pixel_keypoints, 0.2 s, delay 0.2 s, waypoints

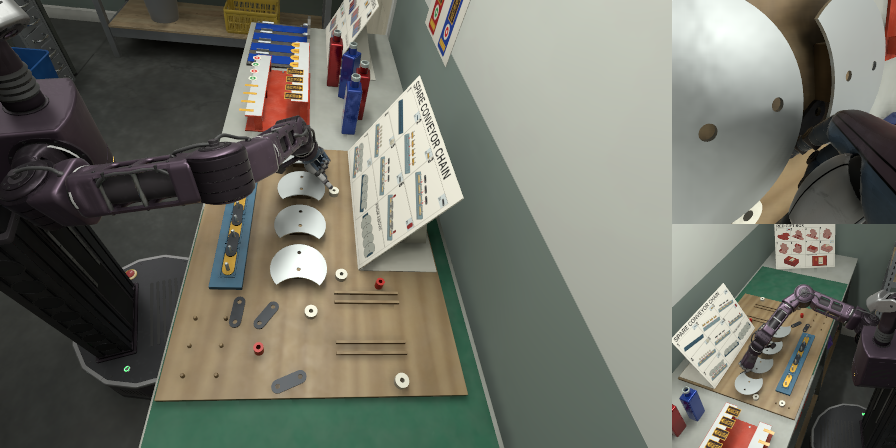R -28 -119 933, 59 66 46, -23 -41 88, 61, tips 13 -11 103, 12 89 104, 5 37 62, -8 34 56, -18 33 50. Base. Camera 1527, 11 -61 -78

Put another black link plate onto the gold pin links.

R464383502495441497488427505t500500500i501504499m500500500r500500499l501500499
